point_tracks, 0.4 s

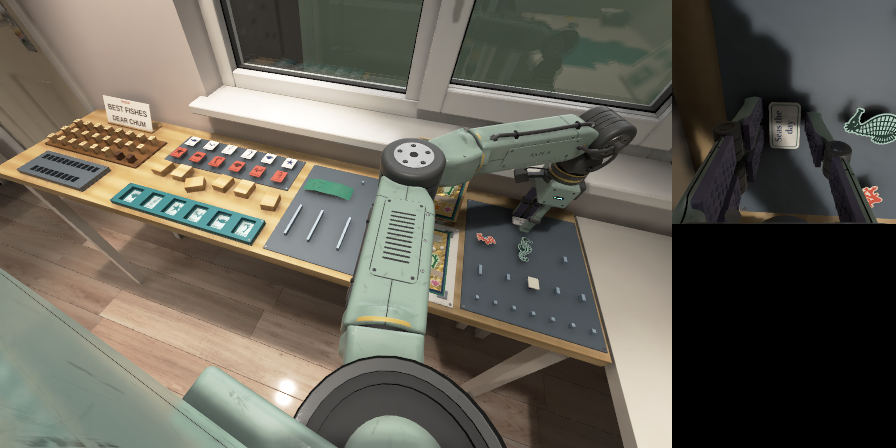R 467 -12 686, 2 60 80, -32 76 -56, 36. Base. Camera 547, 0 -64 -77
0: (555.0, 183.1, 0.590)
1: (524.4, 209.6, 0.702)
2: (525.8, 226.7, 0.671)
base: (0.000, 0.000, 0.000)

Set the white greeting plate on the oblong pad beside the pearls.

0: (554.0, 183.1, 0.590)
1: (523.8, 211.4, 0.699)
2: (524.8, 224.8, 0.674)
